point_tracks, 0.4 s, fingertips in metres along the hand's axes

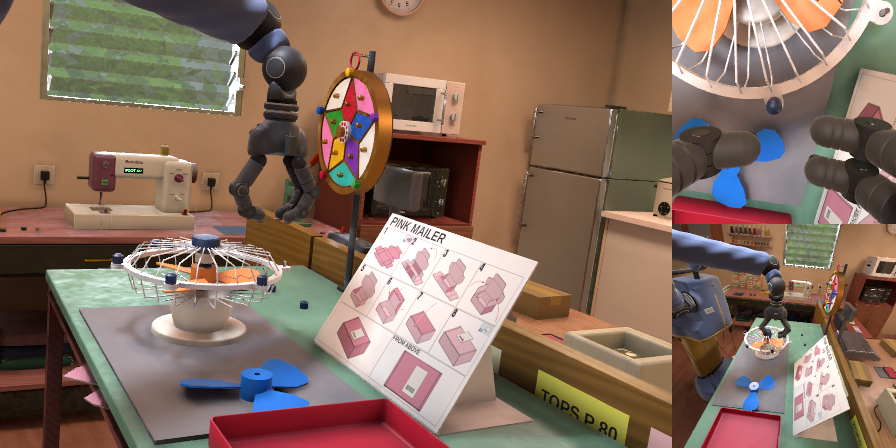R -114 -7 1308, -10 98 17, 82 -2 58, 31, tips 0 -27 159, 15 26 160, -15 25 160. Base. Camera 1333, 10 -98 -16
0: (276.5, 151.4, 1.288)
1: (258.1, 219.1, 1.293)
2: (282.9, 218.7, 1.322)
3 thumb: (0.000, -0.027, 0.159)
4 index: (0.015, 0.026, 0.160)
5 middle: (-0.015, 0.025, 0.160)
base: (0.000, 0.000, 0.000)

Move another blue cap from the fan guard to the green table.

0: (270.6, 195.2, 1.284)
1: (251.9, 262.8, 1.290)
2: (277.2, 261.8, 1.318)
5 middle: (-0.015, 0.026, 0.160)
